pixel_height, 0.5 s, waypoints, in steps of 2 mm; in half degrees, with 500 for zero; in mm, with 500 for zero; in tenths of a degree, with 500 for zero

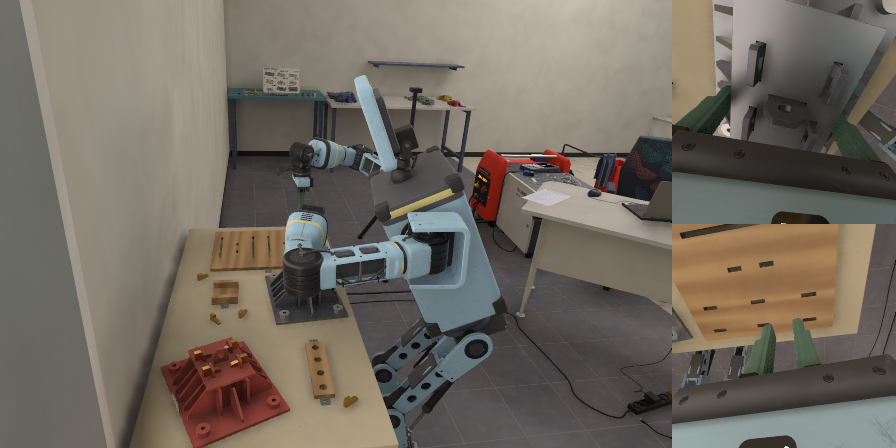R -105 666 1699, -1 100 -1, -25 1 97, 22. L -59 751 1293, -7 100 -1, 97 7 25, 110. Base. Camera 1677, 2 40 92, 100 -5 0

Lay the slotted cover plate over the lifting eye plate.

R299204506 L304278462497500509500 B500500500
